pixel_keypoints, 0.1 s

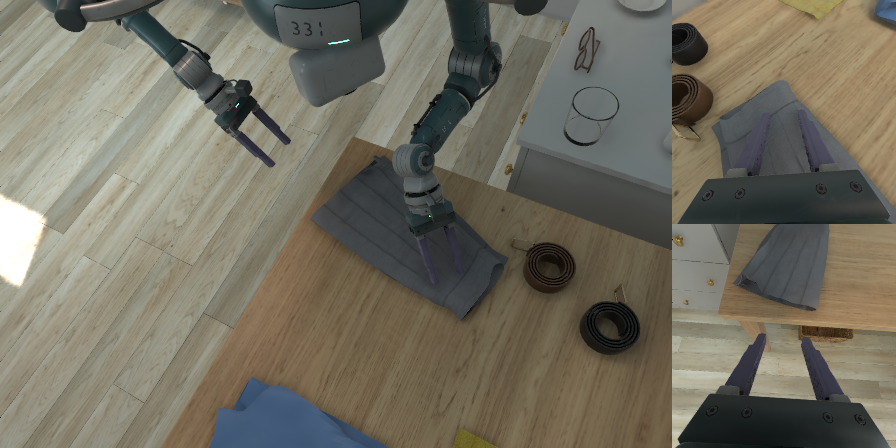R -125 -155 1117, 65 60 47, -48 80 -36, 52. L 210 91 1007, 32 89 33, -92 37 -9, 40. Camera 1744, -11 -47 -88

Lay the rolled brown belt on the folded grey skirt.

R399330500 L615472471614568476647547477
